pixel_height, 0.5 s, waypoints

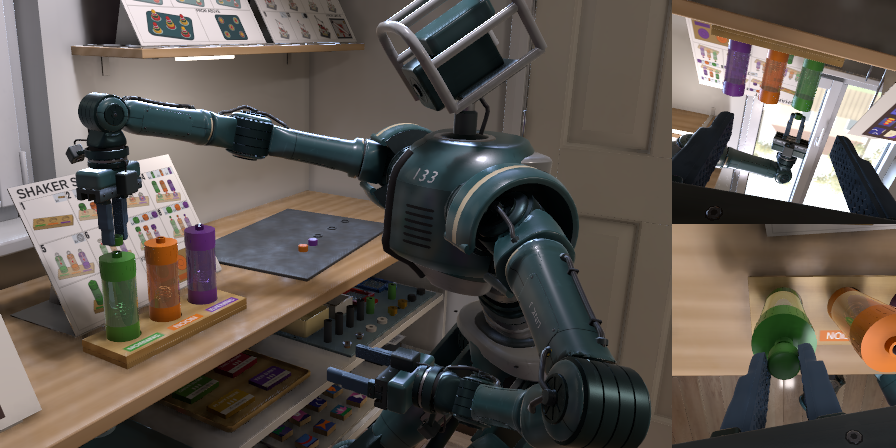R -373 346 1099, 1 100 1, 34 -1 94, 24. L 28 506 953, -86 -1 51, -51 1 -86, 78. Base. Camera 558, 0 28 96, 100 -1 0

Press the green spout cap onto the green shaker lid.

R114238205500500500476 L348363052 B500500500
